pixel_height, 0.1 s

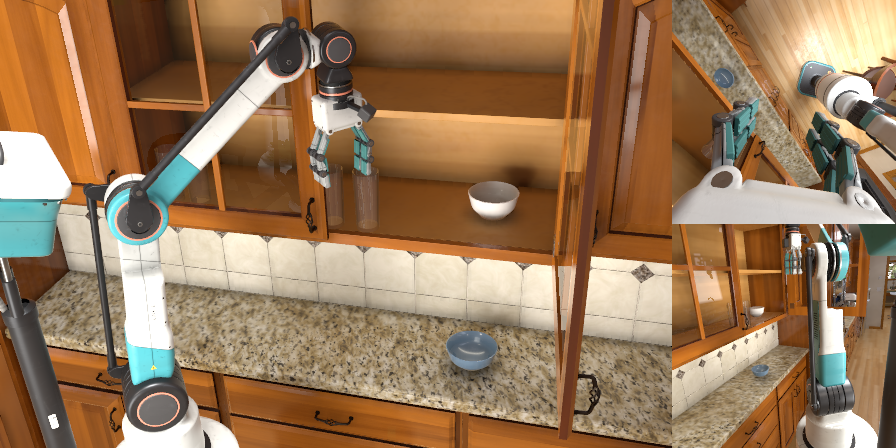R -27 641 1394, 1 100 2, -88 2 -48, 81. Camera 1390, -3 48 88, 100 6 0

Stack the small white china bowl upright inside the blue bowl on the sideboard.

R358172731505494494478
